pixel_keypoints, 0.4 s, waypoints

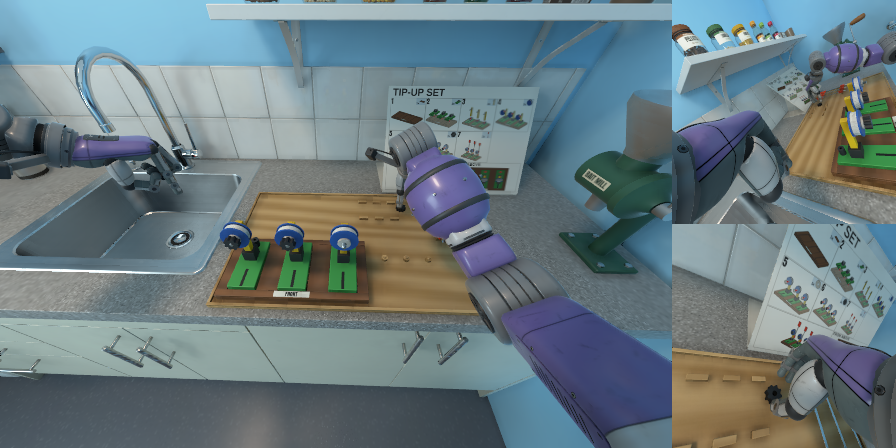R 186 -69 621, 0 72 69, 54 -58 61, 34, tips 14 23 124, 24 72 125, 6 71 126, -10 40 66. L -318 -70 442, 32 58 75, -74 65 -19, 0, tips 21 -44 80, 18 -48 125, 6 -44 74, -10 -40 66. Base. Head 2 44. Camera 424, 0 -72 -69

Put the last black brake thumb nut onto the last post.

R575408515562472518568459509t500502500i500499501m500498500r500500500 L275367500t500500500i500500500m500500501r500500500
